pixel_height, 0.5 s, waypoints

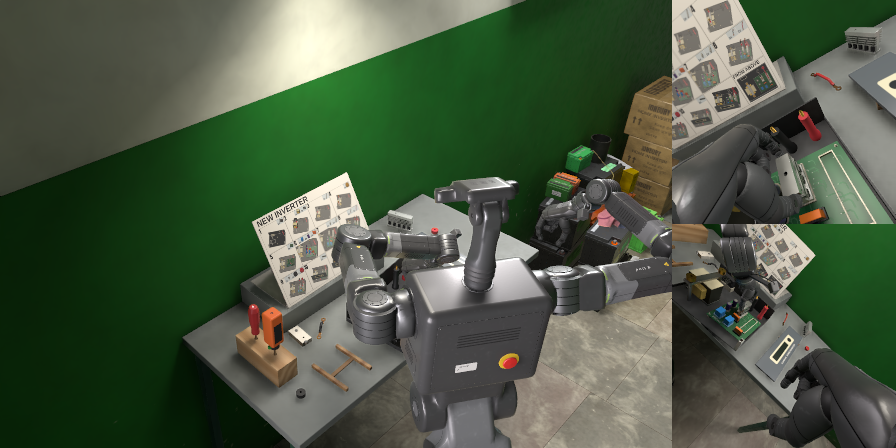R 628 1103 1488, 0 100 0, -82 0 57, 23, tips 15 21 124, 15 73 126, 7 43 74, -10 40 66, -21 40 59. L 250 1287 1523, 7 99 9, 81 -1 -58, 30, tips 15 -17 124, 15 -80 125, 7 -45 63, -10 -43 56, -22 -42 51. Base. Camera 1375, 0 57 82, 100 1 0

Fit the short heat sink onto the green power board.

R549238272500500500500t500500500i499500500m500500500r500500500l501500499 L415279084499500500505t500503500i500496500m500500500r500501500l500500500 B500500500
